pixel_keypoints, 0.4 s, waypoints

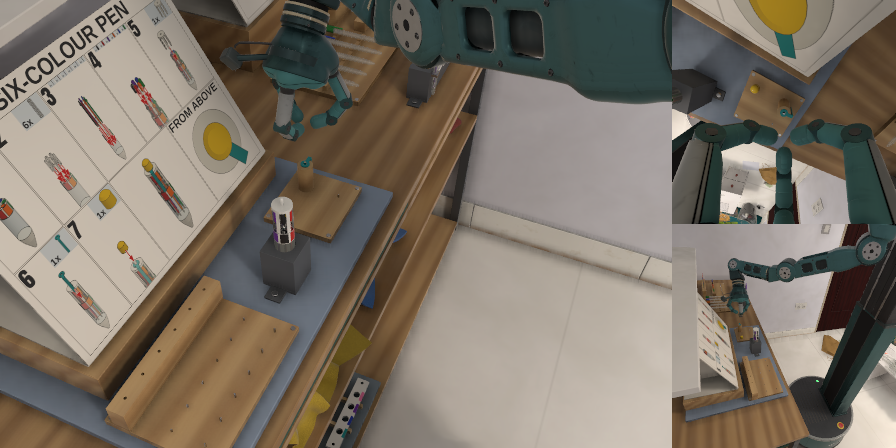R -46 -138 986, 0 69 72, 43 -66 62, 17, tips 0 -17 136, 15 8 136, -15 8 137. Base. Camera 760, 0 -69 -73

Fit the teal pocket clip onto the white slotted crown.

R466300544461411540475387541t500500500i500500500m501500500 B500500500
